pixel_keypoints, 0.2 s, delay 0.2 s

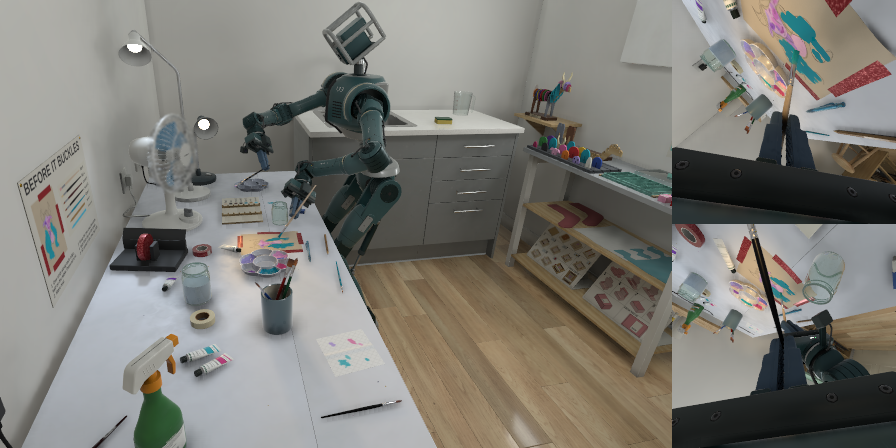R -262 -213 1598, 30 88 -38, 47 21 86, 3. L -143 -34 1483, -15 79 -59, 77 47 43, 7. Base. Camera 685, 3 -91 -42

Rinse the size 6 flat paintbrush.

R421374500428412503430413497 L460453437456496433451493436 B500500500
